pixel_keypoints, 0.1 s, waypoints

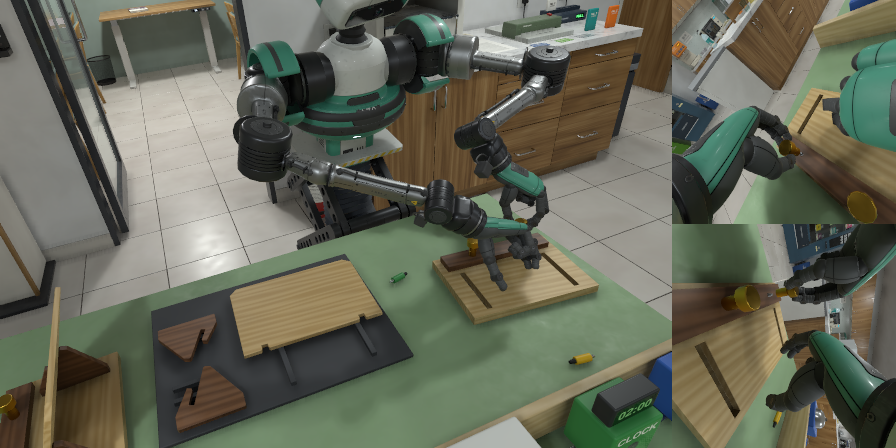R 346 94 888, 44 90 6, 81 -42 41, 70, tips 15 4 124, 24 89 125, 7 89 125, -10 40 66, -21 39 59. L 394 -4 988, 12 82 55, -96 -5 28, 19, tips 15 -29 124, 24 -64 125, 6 -64 125, -10 -42 56, -22 -42 51. Base. Camera 665, -8 -83 -55

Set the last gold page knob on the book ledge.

R651495507662595507692562507t500500500m500500500r500500500l500500500 L689420499677494497689495502t501486495i498508498m500507497r500500500l501501500 B500500500
